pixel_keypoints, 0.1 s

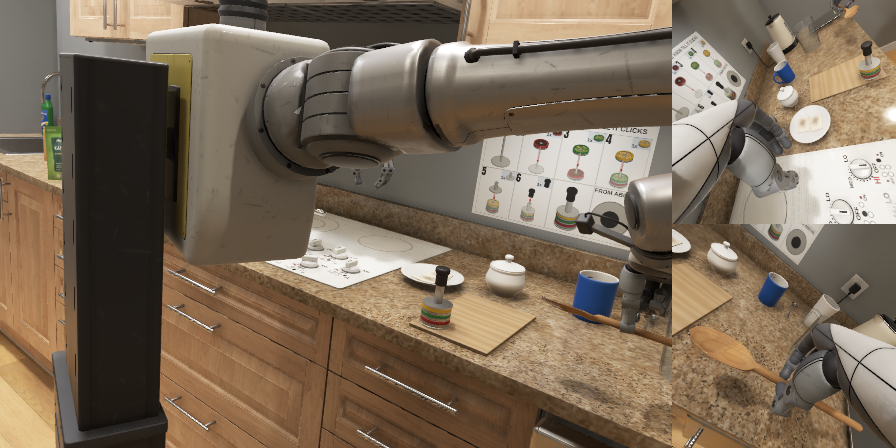R 439 157 810, -10 96 25, 63 -13 76, 0, tips 18 39 122, 19 61 124, 7 49 68, -11 47 60. L 79 -105 1328, -10 96 25, -96 -16 23, 32, tips 15 -27 134, 25 -75 135, 7 -75 135, -12 -75 132. Base. Camera 424, 10 -96 -25

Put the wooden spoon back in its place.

R801581519781694518783687518t498506497i501494497m500499501r500500500 L537361500520432501543437499t500500500 B500500500
